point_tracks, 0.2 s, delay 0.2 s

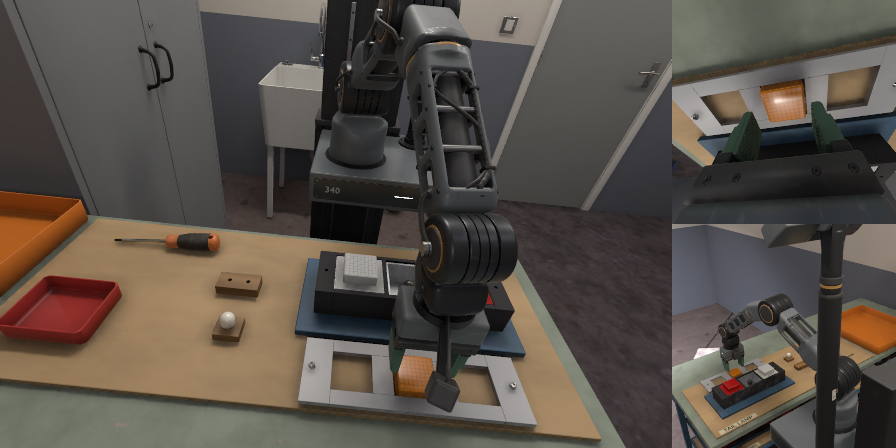R 114 176 447, -8 81 58, -100 -10 0, 63. Base. Camera 461, 8 -81 -58
0: (446.0, 293.8, 0.377)
1: (452.6, 359.0, 0.447)
2: (390.3, 352.9, 0.447)
base: (0.000, 0.000, 0.000)

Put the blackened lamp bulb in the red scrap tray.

0: (444.4, 235.5, 0.403)
1: (447.9, 305.1, 0.473)
2: (394.8, 299.9, 0.473)
